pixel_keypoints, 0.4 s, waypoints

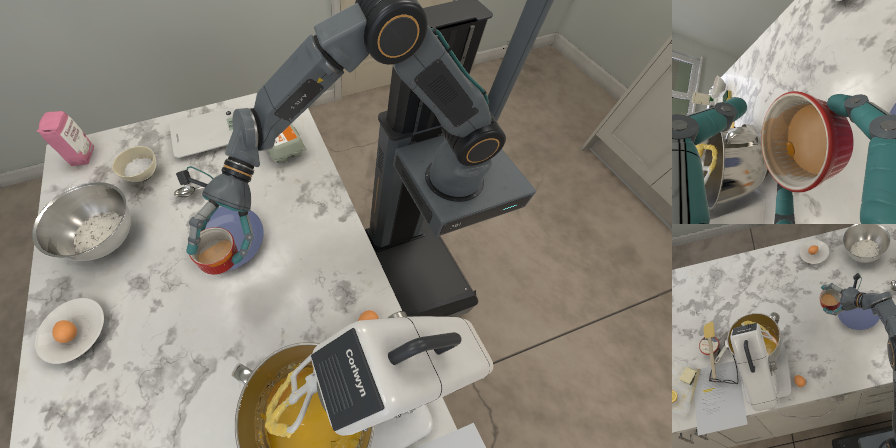R -254 48 696, -36 93 2, 25 8 96, 90, tips 0 -48 146, 47 27 147, -48 29 147. Camera 813, -3 -52 -85

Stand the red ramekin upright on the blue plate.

R409443657364495702392506651i452493487m548489487
